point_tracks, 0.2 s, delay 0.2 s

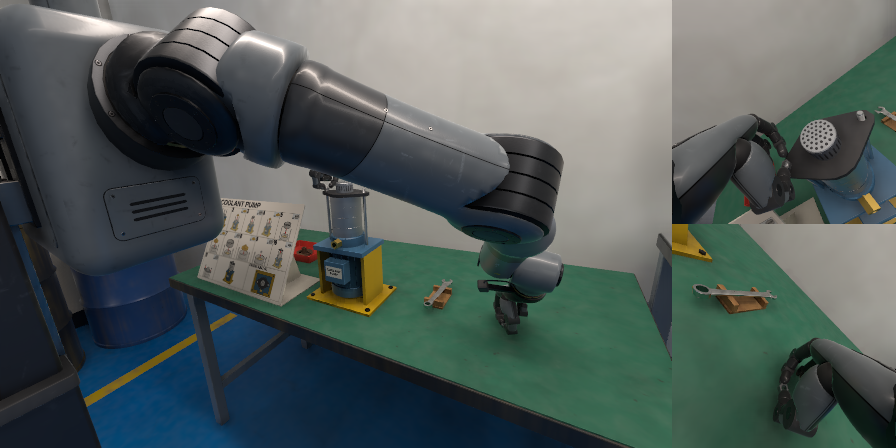R 394 239 727, 8 96 27, 28 -28 92, 1, tips 17 33 107, 25 57 108, 6 45 64, -14 43 56. L -28 -99 885, 9 96 27, -54 27 -80, 5, tips 17 -31 107, 25 -62 109, 6 -44 72, -13 -40 63. Base. Camera 456, -8 -96 -27
0: (509.0, 279.0, 0.695)
1: (506.3, 329.0, 0.717)
2: (504.3, 323.7, 0.737)
3: (0.017, 0.033, 0.107)
4: (0.025, 0.057, 0.108)
5: (0.006, 0.045, 0.064)
6: (-0.014, 0.043, 0.056)
10: (320.9, 144.3, 0.853)
11: (322.6, 188.8, 0.875)
12: (327.5, 187.2, 0.894)
13: (0.017, -0.031, 0.107)
14: (0.025, -0.062, 0.109)
15: (0.006, -0.044, 0.072)
16: (-0.013, -0.040, 0.063)
base: (0.000, 0.000, 0.000)

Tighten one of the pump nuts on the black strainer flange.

0: (509.2, 279.8, 0.695)
1: (506.4, 329.6, 0.718)
2: (504.5, 324.5, 0.737)
3: (0.019, 0.039, 0.106)
4: (0.024, 0.050, 0.105)
10: (321.0, 144.3, 0.849)
11: (326.1, 188.7, 0.872)
12: (323.7, 187.8, 0.890)
13: (0.017, -0.036, 0.108)
14: (0.024, -0.057, 0.109)
15: (0.006, -0.044, 0.075)
16: (-0.013, -0.040, 0.067)
